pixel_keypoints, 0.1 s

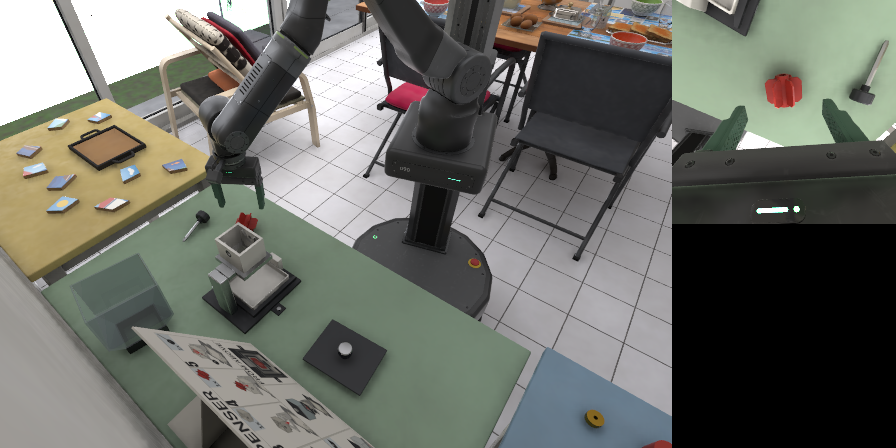R -227 -52 955, 1 71 70, -100 -5 7, 86. Camera 724, -1 -71 -70

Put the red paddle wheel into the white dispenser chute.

R395408502421470503391468501
